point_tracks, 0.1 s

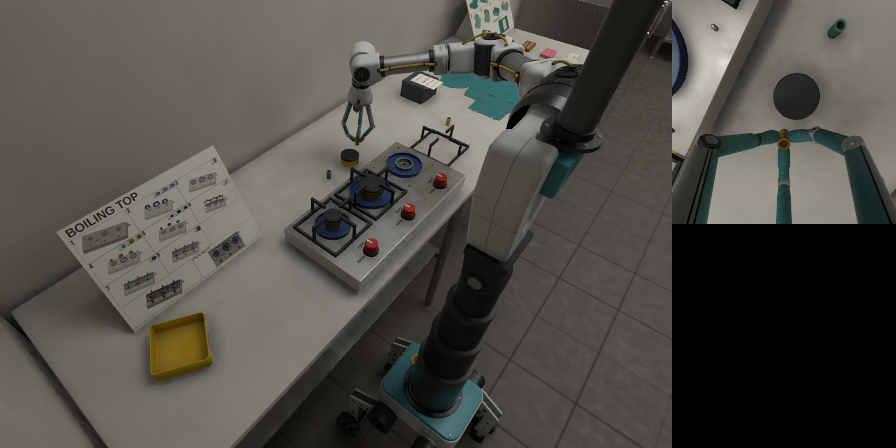R 76 -304 1464, -1 67 74, -76 -49 43, 11, tips 0 -12 199, 10 6 199, -10 6 199. Base. Camera 946, 1 -68 -73
0: (358.5, 106.9, 1.375)
1: (360.0, 138.6, 1.457)
2: (353.2, 135.1, 1.470)
3: (0.000, -0.012, 0.199)
4: (0.010, 0.006, 0.199)
5: (-0.010, 0.006, 0.199)
base: (0.000, 0.000, 0.000)

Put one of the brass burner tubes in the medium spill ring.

0: (375.2, 105.9, 1.322)
1: (374.7, 138.4, 1.406)
2: (370.0, 136.1, 1.415)
3: (0.000, -0.003, 0.196)
4: (-0.003, -0.001, 0.194)
5: (0.003, -0.002, 0.193)
